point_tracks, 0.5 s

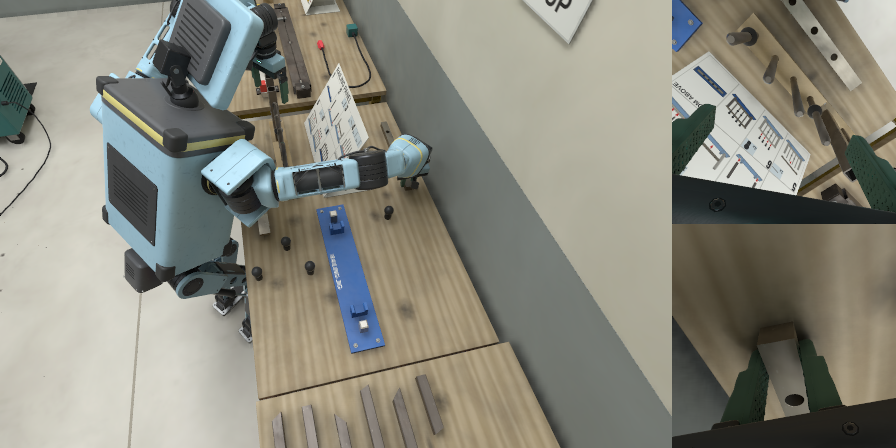R 268 -155 1413, 1 39 92, -98 17 -7, 27. L -198 -407 1145, 0 57 82, -75 -55 38, 110. Base. Camera 1088, 0 -57 -82
0: (412.1, 164.7, 1.302)
1: (412.3, 180.6, 1.414)
2: (400.3, 182.7, 1.411)
10: (264.1, 52.4, 1.047)
11: (255.9, 80.9, 1.170)
12: (285.0, 98.5, 1.121)
base: (0.000, 0.000, 0.000)

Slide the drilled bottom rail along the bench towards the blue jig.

0: (415.0, 170.5, 1.280)
1: (411.7, 186.9, 1.391)
2: (406.4, 187.9, 1.390)
10: (264.2, 52.4, 1.047)
11: (256.0, 80.9, 1.170)
12: (285.0, 98.5, 1.121)
